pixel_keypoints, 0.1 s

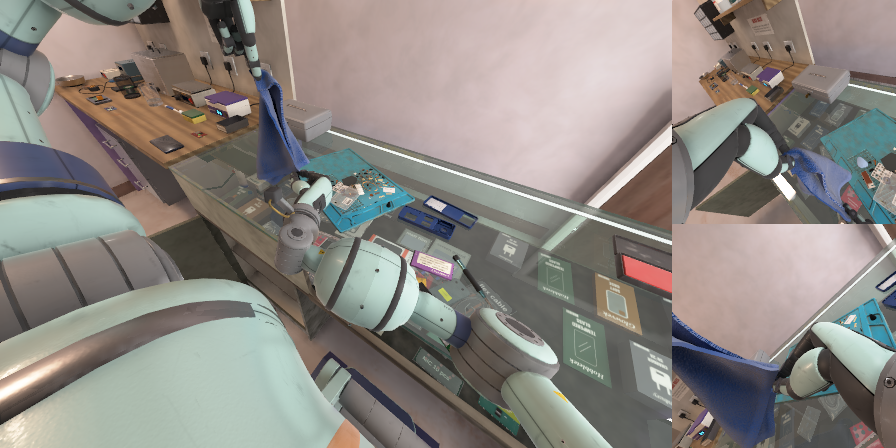R -85 -111 509, -54 -50 68, 84 -39 38, 0, tips 16 38 125, 17 52 126, 6 45 63, -10 44 55. L -144 -272 396, 13 64 76, 48 63 -61, 0, tips 16 -39 124, 16 -56 124, 6 -45 63, -10 -44 55. Camera 415, -1 -69 -72

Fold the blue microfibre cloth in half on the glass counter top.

R489459500457429497467423502t500520492i503480491m500500501r500500500 L382129500419271500417268500t501486495i502514494m500500500r500501500
